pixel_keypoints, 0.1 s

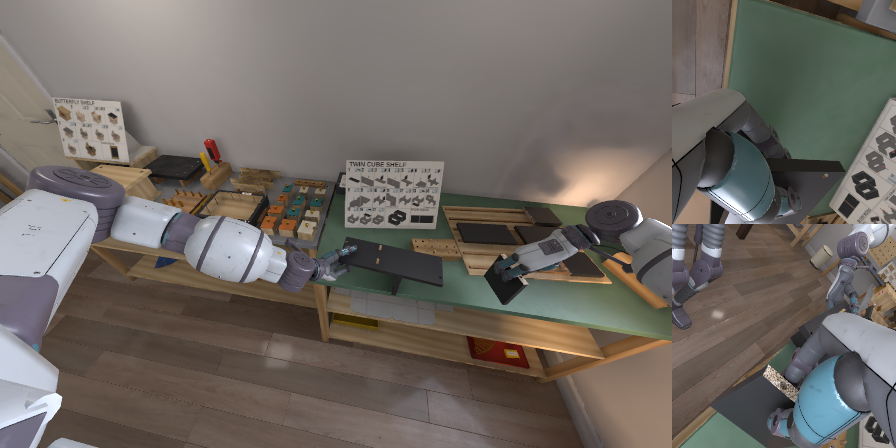R 527 152 677, -3 58 82, -99 9 -10, 9, tips 22 41 153, 29 72 155, 5 71 155. L 55 104 790, 80 -42 43, 0 -71 -70, 10, tips 21 -37 155, 30 -67 154, 6 -68 153. Base. Camera 754, 0 -71 -71

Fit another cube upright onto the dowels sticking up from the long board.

R692530473665560476659560478t502519494i501489496m501493497 L487568500515539505514545496t501483496i499511496m500505498 B500500500
